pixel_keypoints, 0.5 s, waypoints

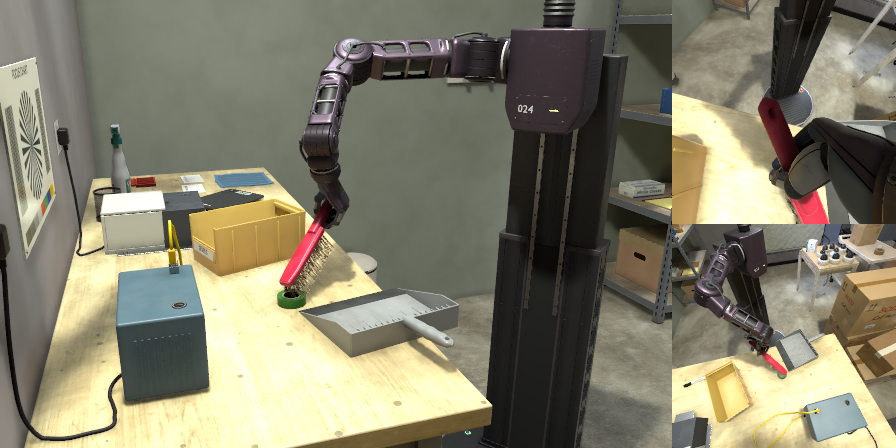R -32 -12 1380, -48 70 52, 87 45 20, 0, tips 13 27 103, 17 39 103, 4 37 102, -11 44 100, -24 47 90. Camera 556, 0 -95 -30

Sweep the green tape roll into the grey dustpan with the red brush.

R531427519500483516508487517t501525491i499486493m501492494r502495497l502498499
